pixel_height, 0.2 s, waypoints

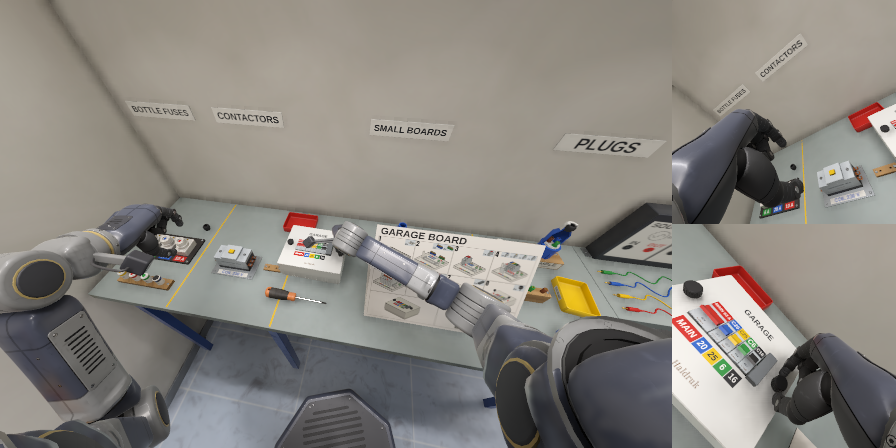R 10 630 457, 1 100 3, -9 -3 100, 11, tips 12 30 123, 16 67 125, 7 45 63, -10 43 56, -22 42 51. L -345 378 307, 0 92 39, 0 39 -92, 32, tips 15 -15 125, 15 -78 126, 7 -44 74, -10 -40 66, -22 -39 59. Base. Camera 725, 0 74 67, 100 0 0

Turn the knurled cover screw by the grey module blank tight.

R338248096500479501499t500500500i500498499m500499501r500500500l501499501 L173235346500500500499t500500500i500500500m500500500r500500500l501500500 B500500500
